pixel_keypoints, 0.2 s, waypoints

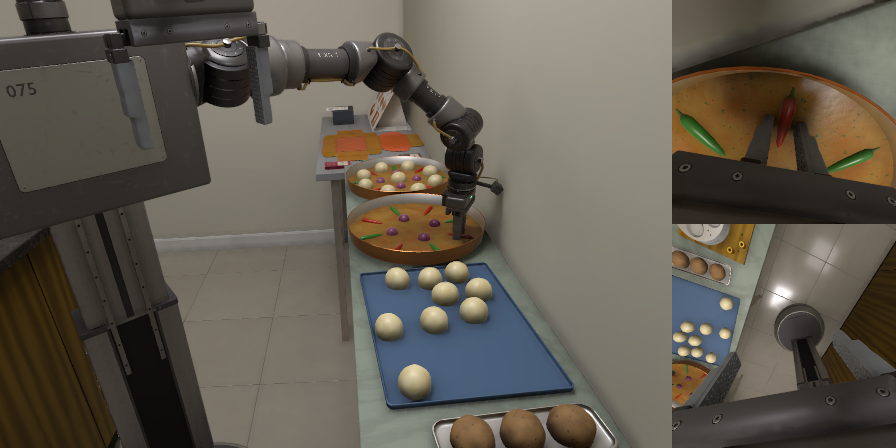R -124 -98 436, 6 90 43, -80 30 -51, 110. L 324 24 1198, 6 90 43, -48 40 -78, 26. Base. Camera 578, -6 -90 -43

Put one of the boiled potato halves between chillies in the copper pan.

R345141500 L625438489 B500500500
